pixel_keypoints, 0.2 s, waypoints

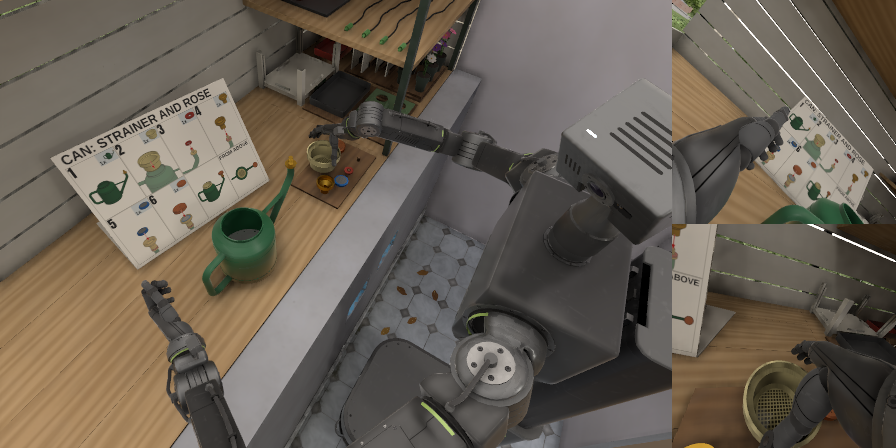R -42 -213 1100, -41 70 59, -50 -71 49, 81, tips 13 -28 93, 18 106 93, 3 106 94, -11 107 91, -24 101 75. L -303 114 729, 14 -80 59, 99 16 -1, 0, tips 54 -81 66, 20 -68 88, 4 -71 93, -11 -66 89, -26 -58 76. Base. Camera 834, 9 -58 -81

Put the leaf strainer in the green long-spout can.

R501343507493411507477380507t500500499i500500500m500500500r500501500l500501498 L319675500t500500500i500500500m500500500r500500500l500500500 B500500500
